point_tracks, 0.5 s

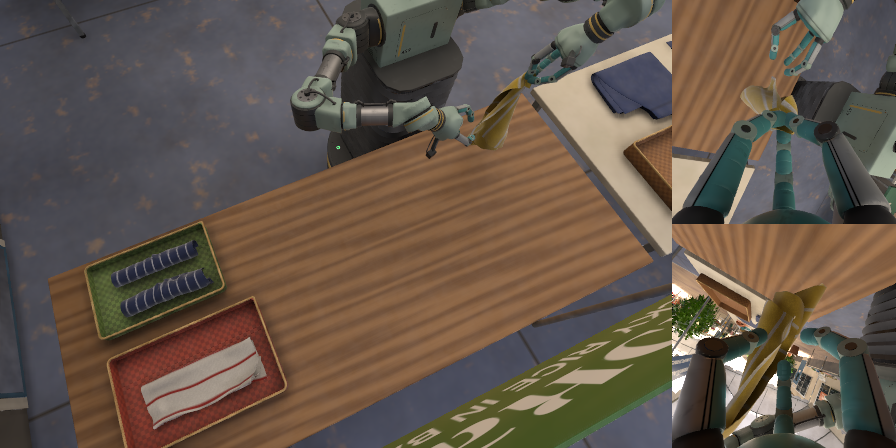R 379 -277 1133, 74 -1 67, -36 -85 38, 44, tips 0 -30 147, 26 15 147, -26 15 147. L 496 -373 973, -43 30 85, -90 -24 -37, 0, tips 0 7 148, 7 0 147, -8 -5 149. Base. Camera 1203, 1 -37 -93
0: (441.7, 121.6, 1.052)
1: (469.8, 136.6, 1.121)
2: (459.1, 120.2, 1.145)
3: (0.000, -0.030, 0.147)
4: (0.026, 0.015, 0.147)
5: (-0.026, 0.015, 0.147)
10: (578.2, 41.2, 0.871)
11: (529.4, 73.1, 0.969)
12: (535.1, 76.2, 0.977)
13: (0.000, 0.007, 0.148)
14: (0.007, 0.000, 0.147)
15: (-0.008, -0.005, 0.149)
base: (0.000, 0.000, 0.000)

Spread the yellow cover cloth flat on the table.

0: (441.4, 121.4, 1.055)
1: (469.5, 135.8, 1.124)
2: (458.7, 119.4, 1.148)
10: (577.2, 40.6, 0.871)
11: (525.5, 70.2, 0.967)
12: (537.1, 76.9, 0.981)
13: (0.000, -0.013, 0.136)
14: (-0.018, 0.011, 0.129)
15: (0.019, 0.011, 0.129)
